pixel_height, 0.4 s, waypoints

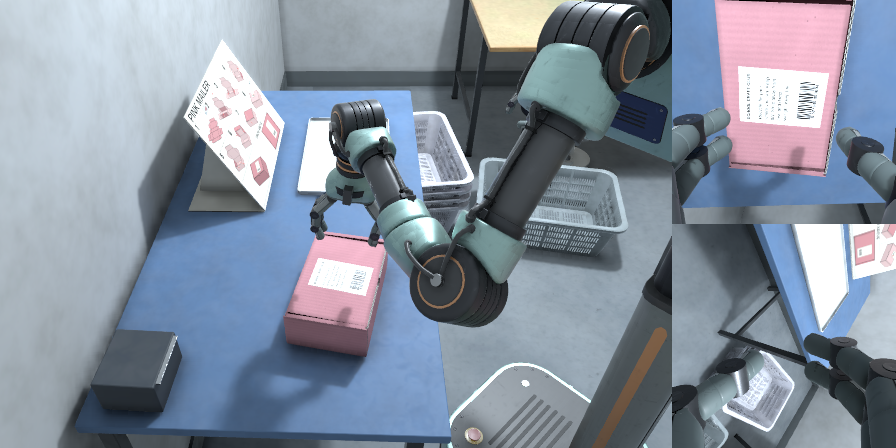R 419 689 1194, -67 64 36, -57 -76 31, 30, tips 0 -24 146, 12 23 147, -12 23 147. L 4 687 776, -8 100 2, 97 8 -23, 79, tips 0 48 146, 12 -47 146, -12 -47 146. Base. Camera 877, -2 65 76, 100 2 0

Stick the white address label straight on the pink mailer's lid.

done
